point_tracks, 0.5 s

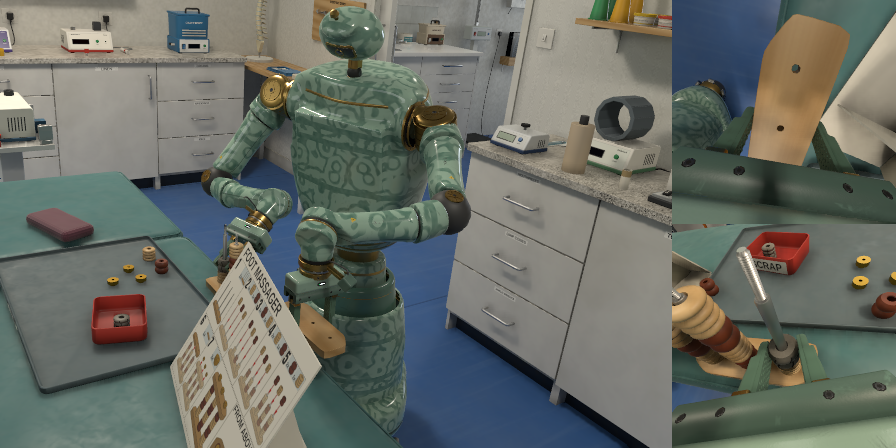R -275 98 1578, -56 73 -40, -78 -31 54, 32. L -50 205 1291, -8 93 37, -83 14 -54, 68. Base. Camera 1463, 8 -92 -37
0: (253.4, 227.5, 1.626)
1: (230.7, 266.6, 1.564)
2: (216.4, 259.4, 1.592)
10: (314.4, 271.5, 1.246)
11: (291.4, 330.0, 1.267)
12: (328.4, 320.0, 1.314)
base: (0.000, 0.000, 0.000)

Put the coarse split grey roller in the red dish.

0: (253.7, 216.7, 1.613)
1: (230.2, 255.4, 1.553)
2: (217.1, 249.0, 1.579)
10: (314.4, 271.3, 1.246)
11: (292.4, 329.6, 1.268)
12: (327.4, 320.1, 1.313)
